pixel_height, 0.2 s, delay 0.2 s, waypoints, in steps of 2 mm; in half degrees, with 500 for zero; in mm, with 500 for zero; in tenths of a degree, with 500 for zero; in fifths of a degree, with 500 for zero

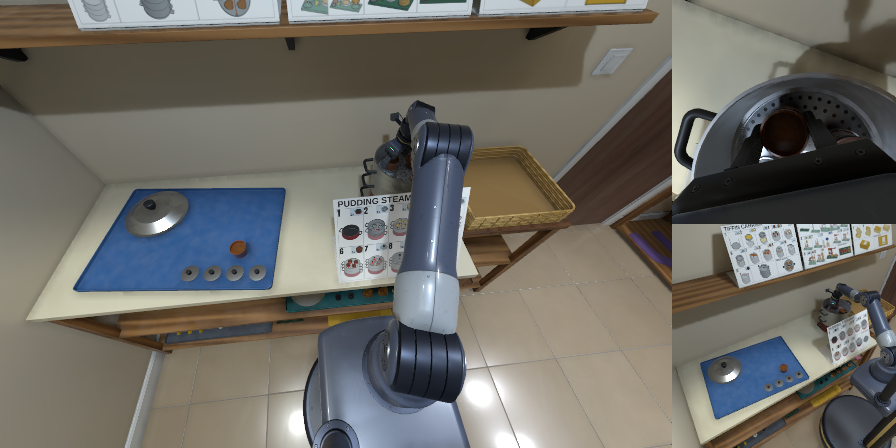R 206 631 746, -21 95 22, 72 0 69, 58. Base. Head -6 54. Camera 1593, 0 81 58, 100 0 0

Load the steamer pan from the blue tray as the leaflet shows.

R389161478500500500510 B500500500 E500500
